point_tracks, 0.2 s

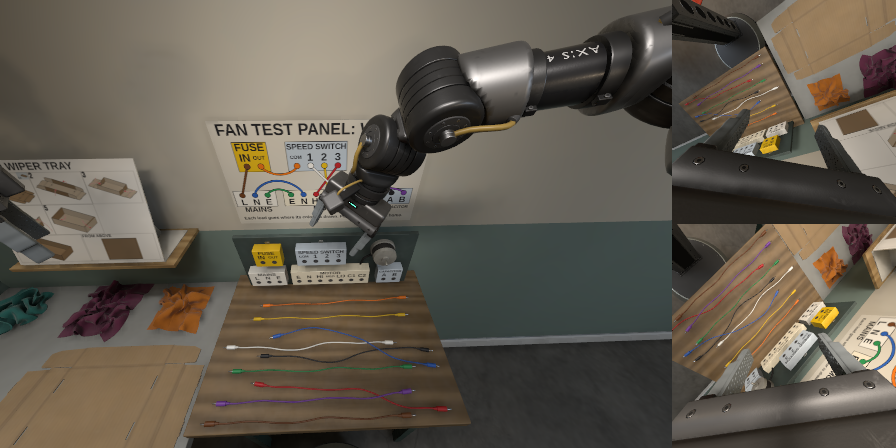R -2 22 457, -38 62 69, -80 -59 8, 91. L -493 29 371, 14 75 65, -77 -33 55, 91. Base. Head 0 40. Camera 1642, 0 -77 -64
0: (361.1, 191.5, 0.375)
1: (355.9, 250.0, 0.452)
2: (312.3, 217.6, 0.462)
10: (-55.2, 176.7, 0.293)
11: (35.5, 229.2, 0.401)
12: (38.6, 254.1, 0.341)
base: (0.000, 0.000, 0.000)
head: (0.000, 0.699)

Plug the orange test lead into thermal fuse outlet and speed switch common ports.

0: (368.9, 206.4, 0.408)
1: (355.9, 258.2, 0.484)
2: (321.2, 222.3, 0.498)
10: (-34.1, 192.1, 0.310)
11: (57.1, 235.4, 0.423)
12: (49.5, 265.1, 0.354)
